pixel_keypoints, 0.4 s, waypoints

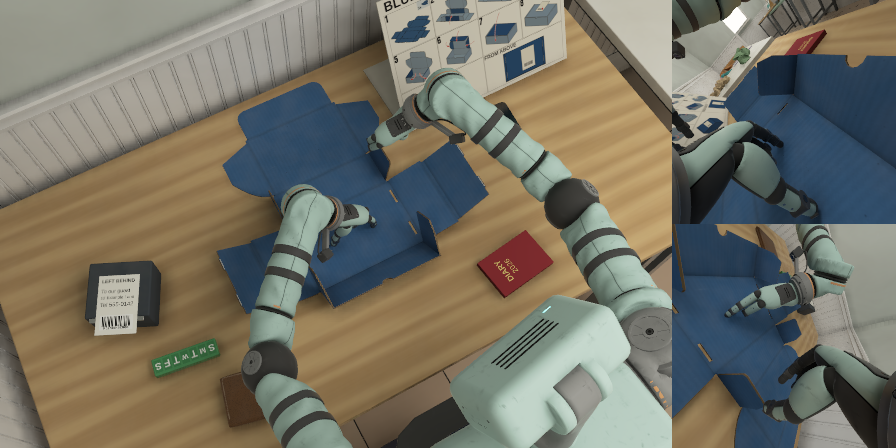R 91 -161 1400, -15 9 98, -89 42 -18, 16, tips 13 19 105, 13 59 105, 6 36 62. L 36 19 1423, -2 42 91, -89 40 -20, 52, tips 13 5 105, 13 -83 105, 5 -37 63. Base. Camera 1323, -2 -41 -91

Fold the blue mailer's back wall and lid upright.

R555370538549378536531391535t500500500i500500500m500500500 L520476507504524506528507505t500500500i503509502m500500500 B500500500
